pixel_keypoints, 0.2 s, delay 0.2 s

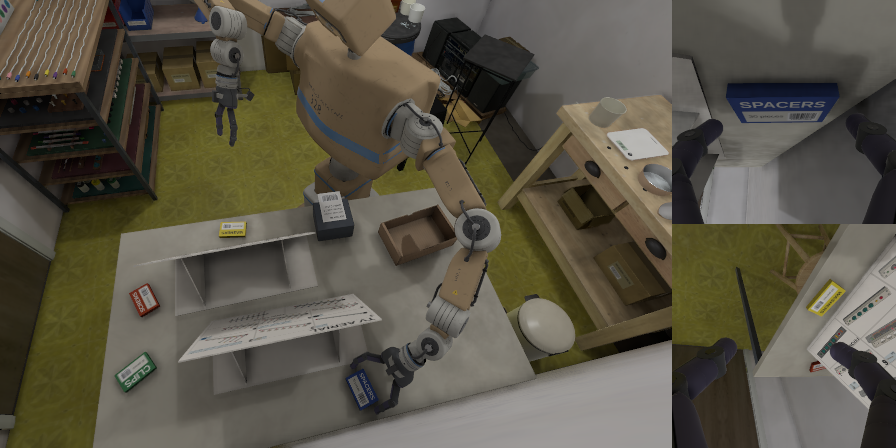R -345 -275 1026, -18 85 50, 60 50 -62, 77, tips 0 -47 146, 0 46 147. L 79 421 851, -62 65 44, 49 76 -42, 101, tips 0 59 146, 0 -59 146. Base. Camera 973, 6 -52 -85

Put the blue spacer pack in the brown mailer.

R390308500383359503397377497t500500500i500500500 L558713514538776515515713511t500500500i500500500 B500500500
